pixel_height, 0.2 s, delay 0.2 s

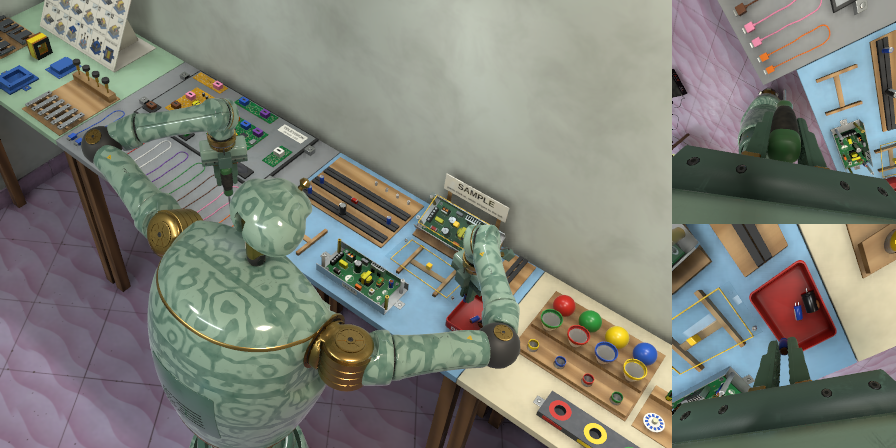R 367 1506 1114, -1 100 1, 53 1 -85, 12. L -243 1345 1348, 1 100 -1, 98 0 21, 29. Base. Camera 1602, 2 75 67, 100 -2 0

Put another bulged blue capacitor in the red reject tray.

R472300080500503499488 L226178257500500500490
